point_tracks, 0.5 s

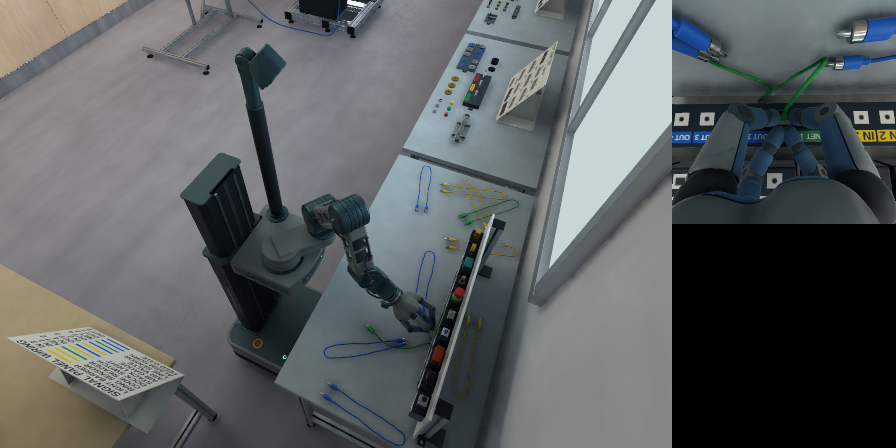R 321 344 1366, 74 62 25, 67 -71 -21, 9, tips 0 -19 157, 20 0 157, 0 9 153, -10 0 153. Base. Camera 1385, -1 -59 -81
0: (404.3, 303.6, 1.336)
1: (425.8, 326.5, 1.369)
2: (431.8, 320.9, 1.363)
3: (0.000, -0.019, 0.157)
4: (0.020, 0.000, 0.157)
5: (0.000, 0.009, 0.153)
6: (-0.010, 0.000, 0.153)
base: (0.000, 0.000, 0.000)

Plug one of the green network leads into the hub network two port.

0: (407.6, 304.3, 1.333)
1: (430.2, 326.4, 1.365)
2: (434.4, 322.5, 1.360)
3: (0.000, 0.002, 0.145)
4: (-0.011, 0.000, 0.137)
5: (0.000, -0.013, 0.137)
6: (0.012, 0.000, 0.137)
